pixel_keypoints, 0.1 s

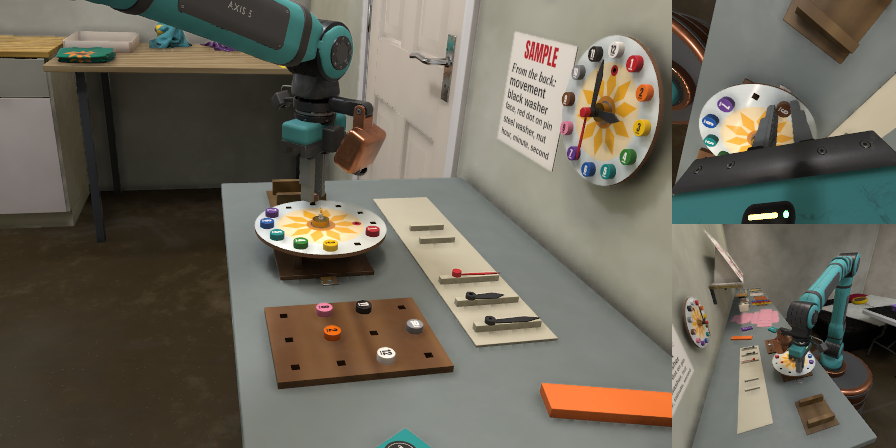R -37 -53 955, -5 91 41, 55 -32 77, 19. Base. Camera 414, 5 -91 -41

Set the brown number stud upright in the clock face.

R479343501471455505482447498 B500500500
